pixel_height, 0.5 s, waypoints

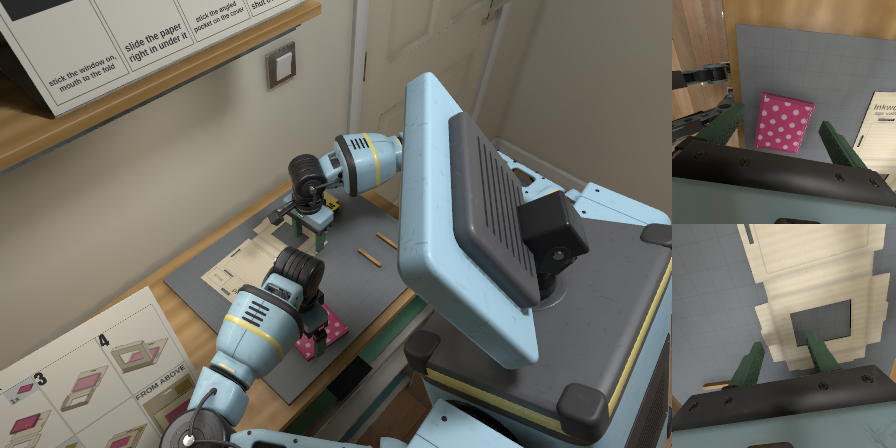R -40 947 758, 0 100 0, -77 0 64, 58. L -44 920 499, 0 100 0, -63 0 78, 104. Base. Camera 990, 2 76 65, 100 -3 0

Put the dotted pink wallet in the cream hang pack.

R308238042 L314327031500499500500 B500500500
